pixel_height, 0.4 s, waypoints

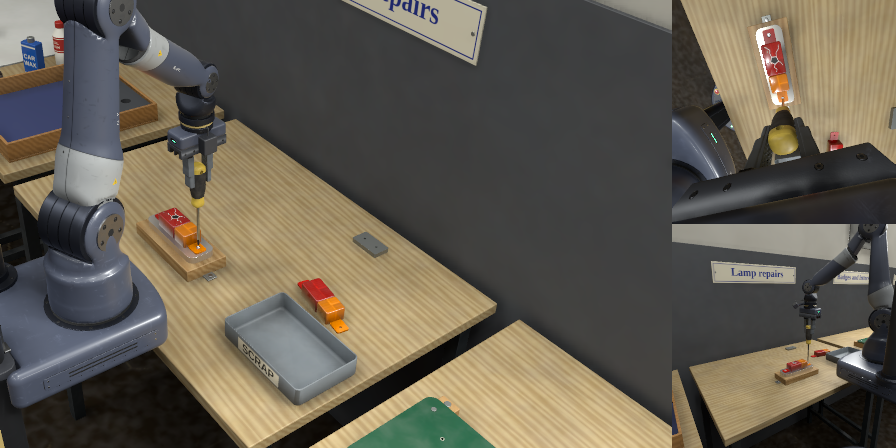R -214 904 1423, 0 100 0, 71 0 71, 31. Base. Camera 1136, 4 57 82, 100 -8 0

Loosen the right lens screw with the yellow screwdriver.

R197180224500486500490 B500500500
